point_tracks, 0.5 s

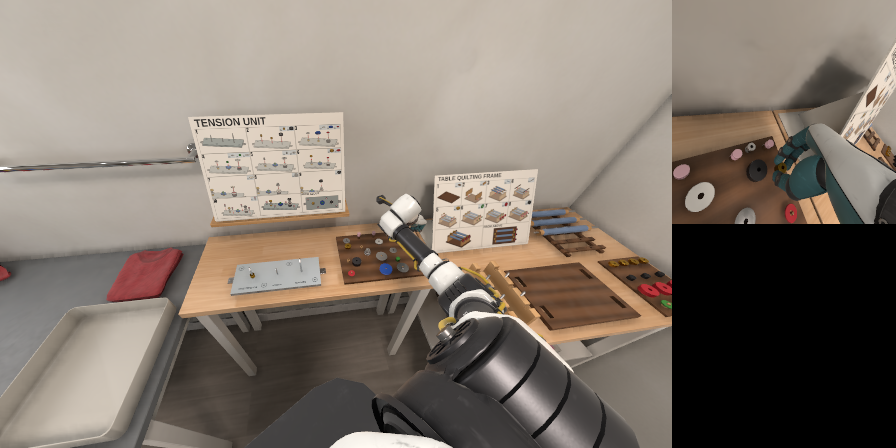R 273 39 882, -1 74 67, 68 -49 55, 7, tips 16 37 124, 23 58 125, 6 59 125, -10 41 57, -22 41 51. Base. Head -37 41. Camera 1483, 1 -74 -67
0: (411.5, 209.0, 0.802)
1: (402.6, 234.6, 0.875)
2: (406.1, 231.2, 0.889)
3: (0.016, 0.037, 0.124)
4: (0.023, 0.058, 0.125)
5: (0.006, 0.059, 0.125)
6: (-0.010, 0.041, 0.057)
7: (-0.022, 0.041, 0.051)
base: (0.000, 0.000, 0.000)
head: (-0.642, 0.719)

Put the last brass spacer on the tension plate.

0: (388.7, 209.9, 0.781)
1: (382.7, 236.0, 0.855)
2: (383.8, 232.6, 0.869)
3: (0.015, 0.049, 0.121)
4: (0.022, 0.052, 0.123)
5: (0.006, 0.053, 0.122)
6: (-0.010, 0.042, 0.056)
7: (-0.021, 0.041, 0.051)
base: (0.000, 0.000, 0.001)
